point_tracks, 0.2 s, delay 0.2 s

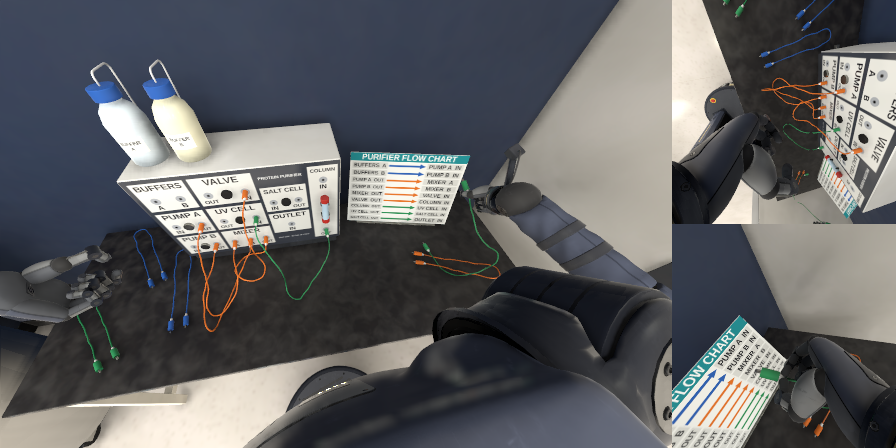R 386 -90 670, -40 -12 91, 92 -3 40, 0, tips 17 36 106, 19 51 108, 7 45 63, -10 42 56, -22 42 51. L -387 71 400, 72 -34 61, 26 -68 -69, 21, tips 16 -22 107, 17 -72 108, 7 -43 74, -10 -40 66, -21 -39 59. Base. Head -26 52. Camera 763, 0 -62 -78
0: (508.3, 192.9, 0.561)
1: (461.8, 192.7, 0.666)
2: (466.4, 192.9, 0.674)
3: (0.017, 0.036, 0.106)
4: (0.019, 0.051, 0.108)
5: (0.007, 0.045, 0.063)
6: (-0.010, 0.042, 0.056)
7: (-0.022, 0.042, 0.051)
10: (11.0, 299.3, 0.327)
11: (113.4, 256.1, 0.386)
12: (122.8, 269.0, 0.414)
13: (0.016, -0.022, 0.107)
14: (0.017, -0.072, 0.108)
15: (0.007, -0.043, 0.074)
16: (-0.010, -0.040, 0.066)
17: (-0.021, -0.039, 0.059)
base: (0.000, 0.000, 0.000)
head: (-0.451, 0.899)

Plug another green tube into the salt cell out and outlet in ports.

0: (549.3, 171.7, 0.460)
1: (487.0, 165.1, 0.555)
2: (490.9, 167.3, 0.565)
3: (0.019, 0.044, 0.102)
4: (0.021, 0.044, 0.103)
6: (-0.010, 0.043, 0.056)
7: (-0.022, 0.042, 0.052)
10: (11.1, 299.2, 0.327)
11: (113.6, 256.1, 0.386)
12: (122.9, 269.0, 0.414)
13: (0.016, -0.021, 0.107)
14: (0.016, -0.072, 0.108)
